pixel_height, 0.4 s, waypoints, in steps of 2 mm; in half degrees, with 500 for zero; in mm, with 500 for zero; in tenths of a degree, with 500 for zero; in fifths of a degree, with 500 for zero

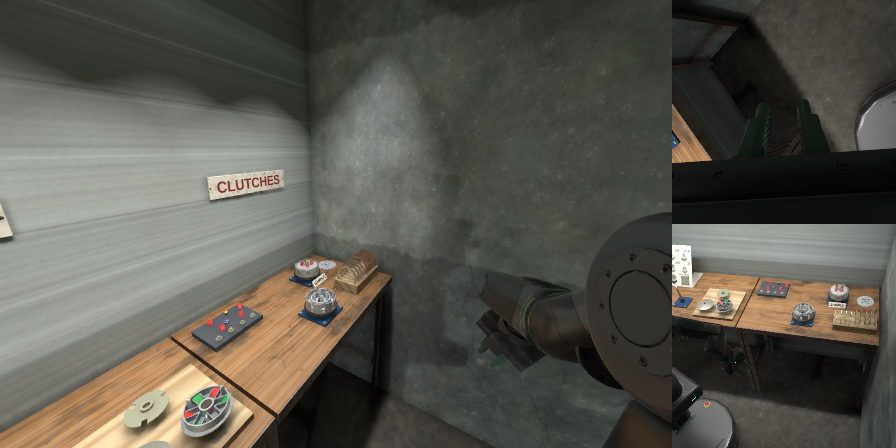R 359 463 469, -1 91 42, 42 38 -83, 23. Base. Head 54 17. Camera 1520, 0 29 96, 100 0 0

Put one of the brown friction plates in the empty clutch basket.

R488355529500501500500 B517511510
